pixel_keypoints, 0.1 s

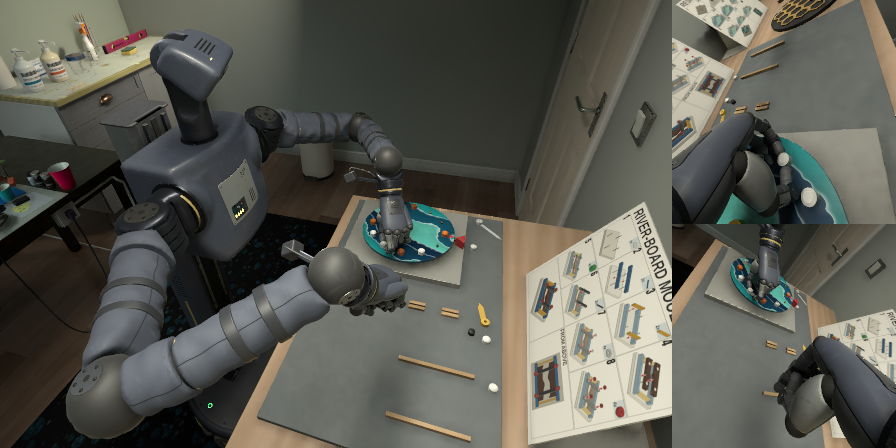R 63 155 679, 5 77 64, 62 -52 58, 0, tips 21 44 80, 17 48 124, 6 44 75, -10 40 66, -23 39 60. L 127 61 997, -5 78 62, -20 -62 76, 7, tips 18 -31 107, 18 -62 108, 6 -44 67, -10 -42 59, -22 -41 54. Base. Camera 742, -5 -77 -64

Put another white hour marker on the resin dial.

R535558500t500500500i500500500m500500500r500500500l500500500 L554478500546527503550541497t499505500i499495500m500500503r500500502l500501502 B500500500
